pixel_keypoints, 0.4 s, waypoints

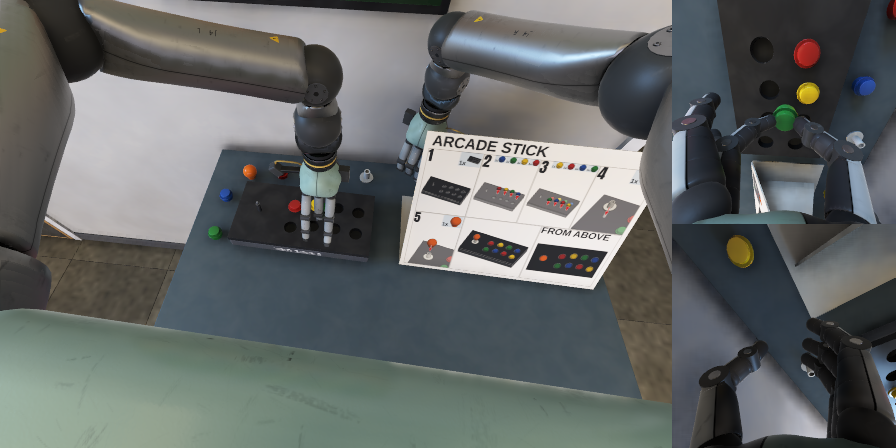R 195 -149 772, -1 49 87, -55 73 -41, 39, tips 0 -28 145, 23 34 151, 0 29 147, -23 28 148. L -28 -40 693, 0 51 86, 15 -85 50, 18, tips 0 20 144, 23 -77 145, 0 -16 146, -23 -85 143. Base. Head 8 60. Camera 1478, 0 -50 -87

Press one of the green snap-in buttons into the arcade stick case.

R592351500583396498574417502t500500500i500495498m500500500r500497499 L499408527500455518499467530t500490497i500500500m500517493r500497497 B500500500 E500499
